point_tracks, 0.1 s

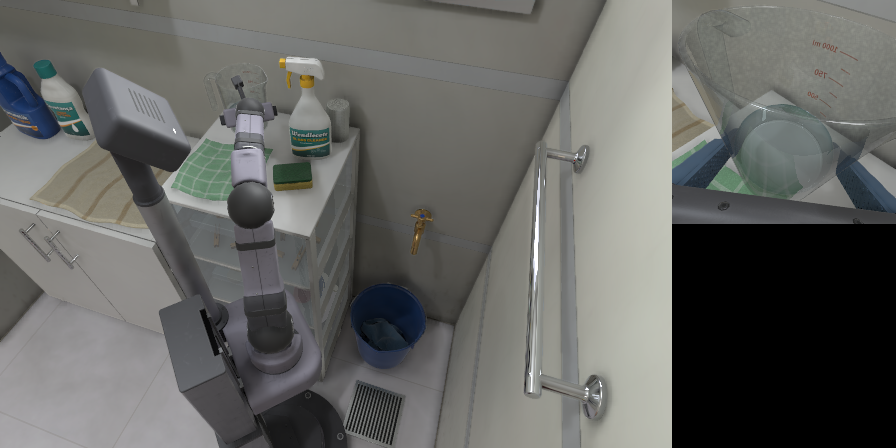R -265 -323 1286, -21 -20 96, 96 -22 17, 121. Camera 1950, -1 -64 -77
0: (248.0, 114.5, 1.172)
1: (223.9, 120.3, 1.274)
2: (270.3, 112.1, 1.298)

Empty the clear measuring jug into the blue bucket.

0: (248.4, 117.5, 1.125)
1: (224.4, 123.4, 1.228)
2: (268.8, 114.8, 1.252)
